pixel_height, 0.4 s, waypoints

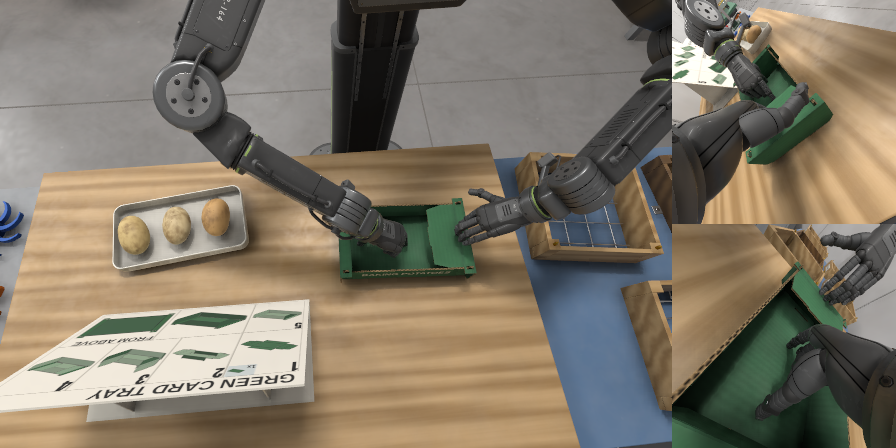R 119 732 250, -4 100 -6, 100 4 0, 61, tips 13 -11 103, 13 89 103, 5 37 63, -8 34 56, -18 32 50. L 318 666 266, 13 99 0, 99 -13 7, 17, tips 75 -61 62, 18 -90 104, 3 -91 104, -10 -90 102, -25 -88 85. Base. Camera 745, 2 93 37, 100 -2 0

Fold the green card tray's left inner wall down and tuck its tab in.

R380244002501500506485t501500500i504487503m500500501r500500500l500500500 L484227071501500497486t500501501i500500500m501508505r500500500l501500501 B500500500
